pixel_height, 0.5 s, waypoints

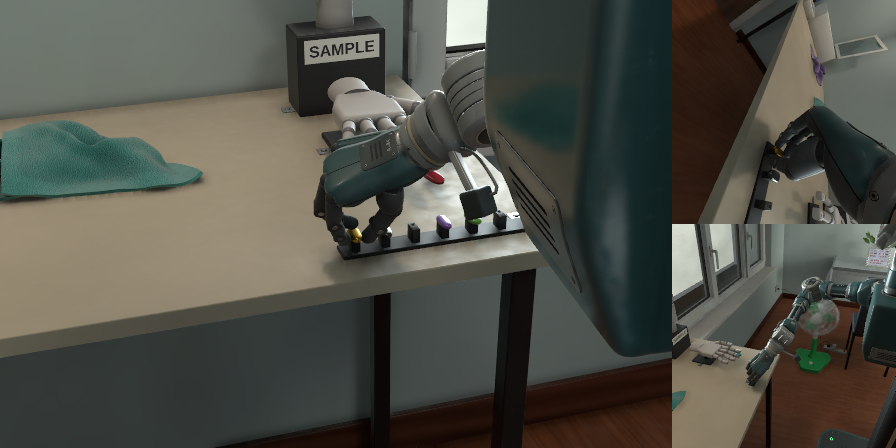R 8 504 959, -12 88 47, -99 -7 -13, 6, tips 18 29 125, 21 55 126, 4 46 118, -9 33 67, -20 34 60. Base. Camera 534, -1 46 89, 100 2 0

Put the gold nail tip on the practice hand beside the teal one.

R351214050500500500497t499502499i500497498m500500501r500500500l500500500 B500500500
